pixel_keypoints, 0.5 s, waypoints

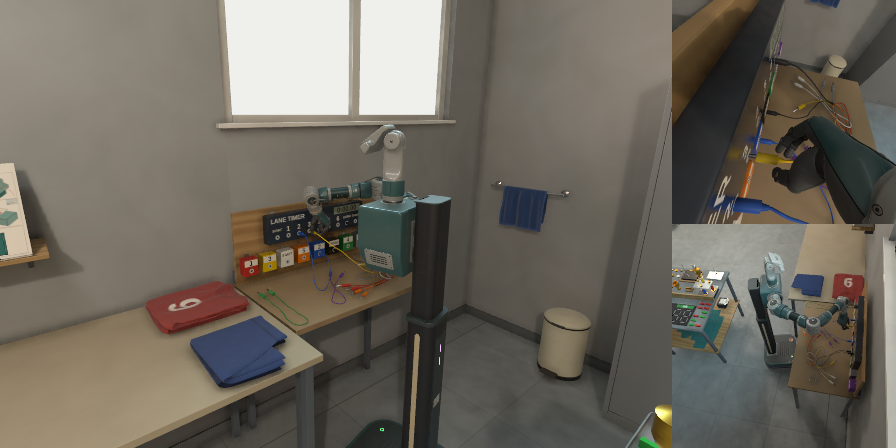R -96 41 1929, -37 81 45, 87 14 47, 20, tips 14 29 125, 23 64 126, 6 64 125, -10 41 57, -22 41 52. Base. Camera 1556, 0 -96 -26

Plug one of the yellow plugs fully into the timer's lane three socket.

R489482491477511499483513494t502501500i501501499m501500500r500500508l501498507 B500500500
